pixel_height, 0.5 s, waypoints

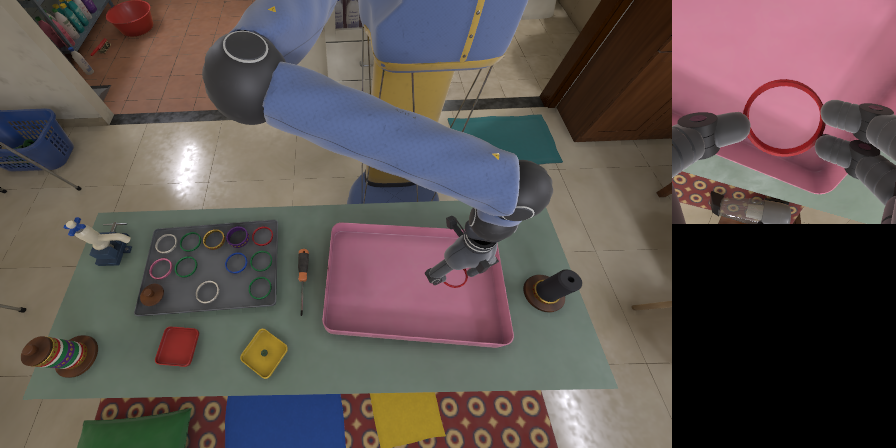R 269 750 259, 3 100 -3, 94 -2 35, 52, tips 0 -38 164, 15 37 166, -15 37 166. Base. Camera 914, -3 88 48, 100 4 0

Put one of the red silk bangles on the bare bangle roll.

R537273166502538501485t500505498i500495499m500496499 B500500500
